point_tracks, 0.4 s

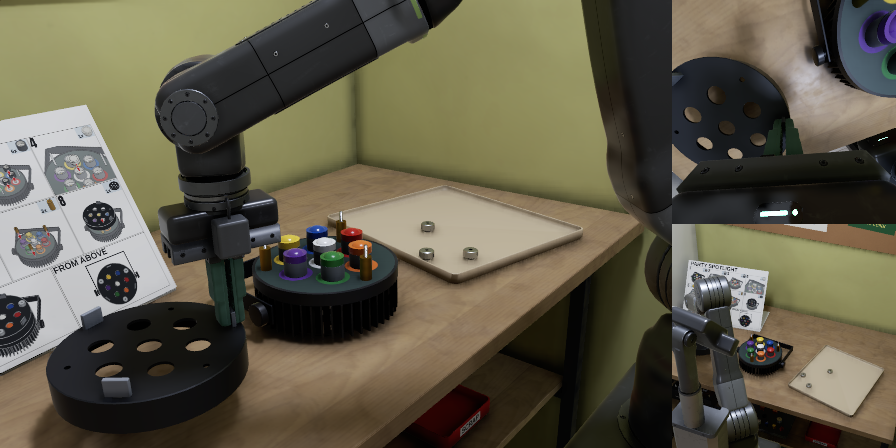R -112 92 689, 4 94 34, 89 -20 42, 4. Base. Camera 414, -4 -94 -34
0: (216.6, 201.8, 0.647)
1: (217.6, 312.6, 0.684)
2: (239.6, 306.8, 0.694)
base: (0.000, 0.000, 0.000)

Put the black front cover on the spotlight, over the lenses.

0: (230.0, 118.2, 0.638)
1: (231.5, 234.7, 0.675)
2: (249.9, 231.1, 0.683)
